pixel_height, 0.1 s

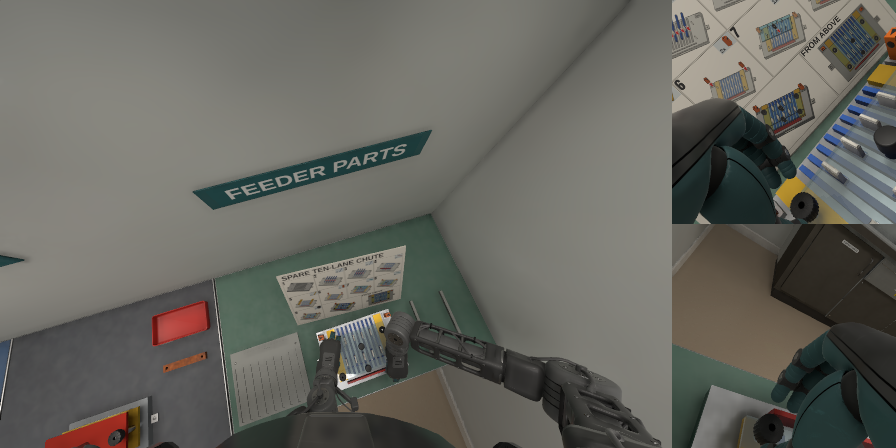R 199 917 -144, 0 100 -1, 3 -1 -100, 35, tips 15 22 124, 24 72 126, 6 71 125, -10 41 66. L -7 902 -110, 1 100 0, -9 0 -100, 35, tips 15 -22 124, 24 -72 125, 7 -72 125, -10 -40 66. Base. Head 0 69. Camera 992, 0 93 36, 100 0 0

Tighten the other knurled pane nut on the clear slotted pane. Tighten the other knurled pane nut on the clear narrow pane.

R393358064500499500500t500500500i500500500m500500500r500500500 L333346072500486500501t500500500i500501500m500500500r500500500 B500500500 E500499
